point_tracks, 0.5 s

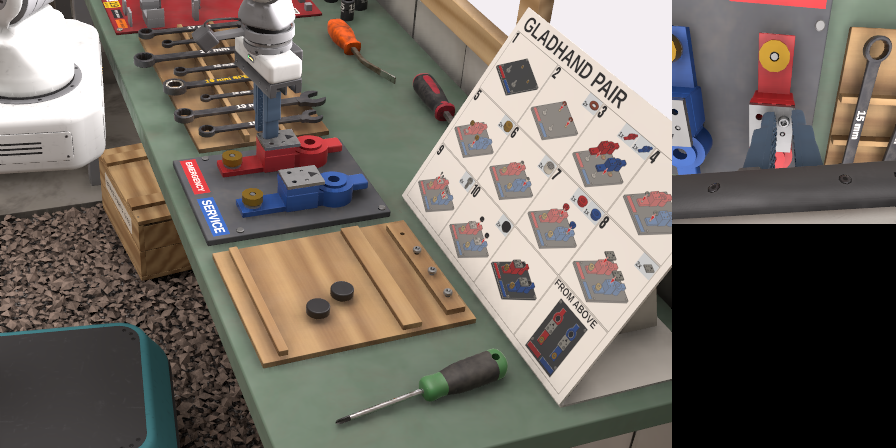R -96 -136 1426, -5 82 57, -49 -52 70, 14. Base. Camera 775, 5 -82 -57
0: (266.8, 44.8, 1.357)
1: (271.1, 130.1, 1.414)
2: (260.4, 119.0, 1.438)
base: (0.000, 0.000, 0.000)

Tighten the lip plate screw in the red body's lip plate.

0: (266.6, 44.5, 1.357)
1: (277.8, 124.1, 1.428)
2: (253.5, 124.5, 1.424)
